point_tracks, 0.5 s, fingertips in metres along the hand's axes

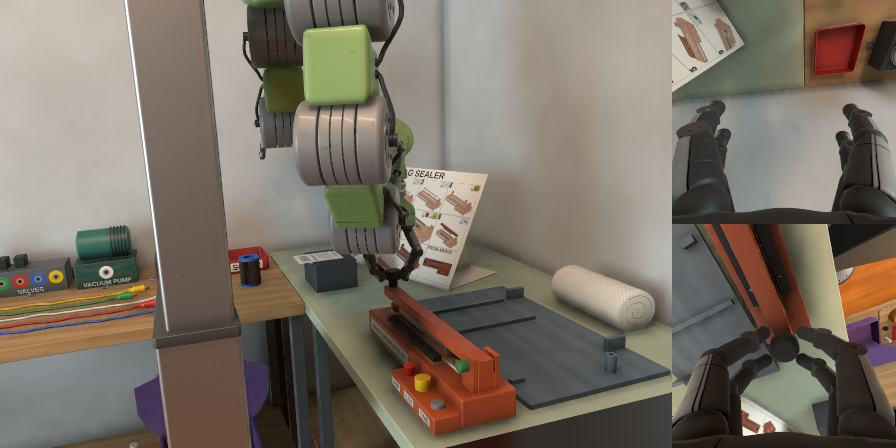R 112 94 1119, 5 97 22, -100 4 8, 29, tips 19 -22 147, 18 22 147, -18 22 146, -18 -23 146. L -139 -211 1637, 3 89 46, -99 10 -13, 126, tips 18 74 147, 18 -74 147, -18 -74 147, -18 74 147. Base. Camera 472, -6 -97 -22
0: (389.9, 210.9, 1.093)
1: (404.3, 270.2, 1.117)
2: (379.5, 271.0, 1.121)
3 thumb: (0.019, -0.022, 0.147)
4 index: (0.018, 0.022, 0.147)
5 middle: (-0.018, 0.022, 0.146)
6 ring: (-0.018, -0.023, 0.146)
10: (283.9, 108.9, 1.582)
11: (261.4, 151.9, 1.628)
12: (312.0, 147.6, 1.646)
13 thumb: (0.018, 0.074, 0.147)
14 index: (0.018, -0.074, 0.147)
15 middle: (-0.018, -0.074, 0.147)
16 ring: (-0.018, 0.074, 0.147)
base: (0.000, 0.000, 0.000)

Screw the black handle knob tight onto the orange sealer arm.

0: (389.6, 210.7, 1.093)
1: (397.8, 266.9, 1.139)
2: (385.4, 273.8, 1.100)
10: (283.9, 108.9, 1.581)
11: (261.4, 151.9, 1.627)
12: (312.0, 147.6, 1.646)
